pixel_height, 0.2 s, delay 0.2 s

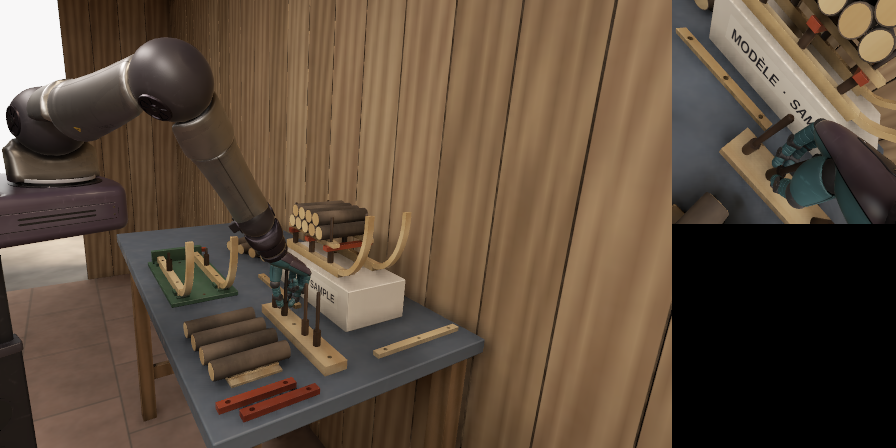R -101 410 876, -6 100 -6, 67 9 74, 7, tips 16 35 124, 24 57 125, 6 58 125, -10 40 63, -21 39 57. Base. Camera 465, 1 24 97, 100 -4 0

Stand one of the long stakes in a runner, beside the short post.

R284288086500499500493t501514495i498494498m500492496r500500496l500500497
